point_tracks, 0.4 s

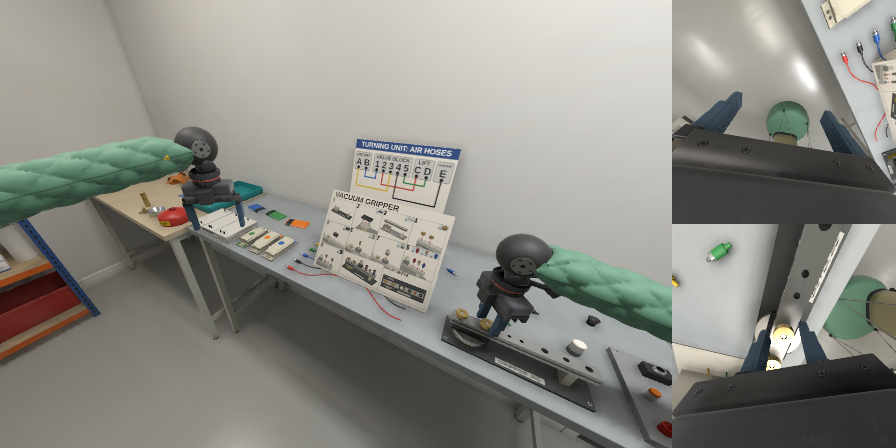R 377 244 555, 0 87 49, -1 49 -87, 40. L -328 -1 630, 0 87 49, 99 -8 14, 110. Base. Camera 572, 0 -87 -50
0: (505.1, 286.3, 0.496)
1: (480.2, 311.4, 0.581)
2: (494.5, 332.9, 0.529)
10: (206.6, 181.7, 0.571)
11: (242.7, 220.9, 0.640)
12: (193.7, 224.5, 0.621)
base: (0.000, 0.000, 0.000)

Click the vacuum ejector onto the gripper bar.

0: (513.0, 281.1, 0.485)
1: (485.6, 306.6, 0.573)
2: (502.7, 330.2, 0.515)
10: (206.5, 181.8, 0.571)
11: (242.7, 220.9, 0.640)
12: (193.7, 224.6, 0.621)
